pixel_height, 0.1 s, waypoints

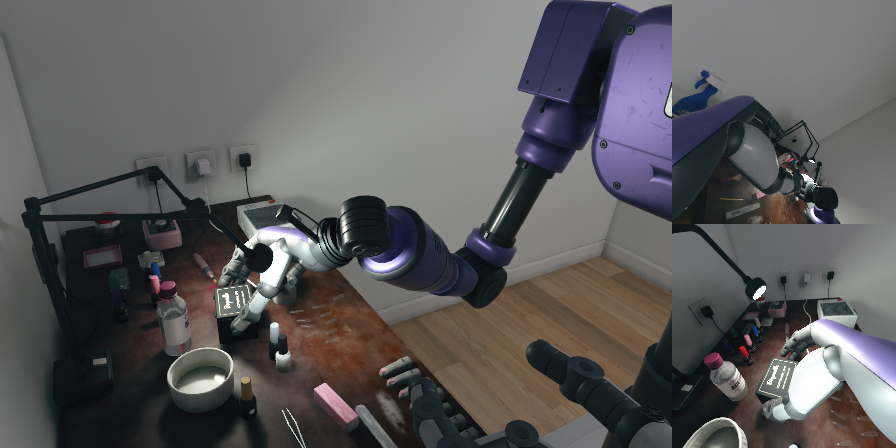R -192 590 779, -61 76 -22, -30 4 95, 117, tips 26 10 218, 41 153 219, 11 154 219, -17 70 116, -38 69 104. L 142 315 305, -35 -1 94, 94 -4 35, 65, tips 26 -19 218, 27 -144 219, 11 -76 130, -17 -70 116, -37 -68 104. Camera 644, 1 46 89, 100 -2 0

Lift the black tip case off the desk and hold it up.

R241302049500500500499t499500500i500500500m500500501r500500500l500500500 L490381329500500500501t500500500i500500500m500499500r500500499l500500500
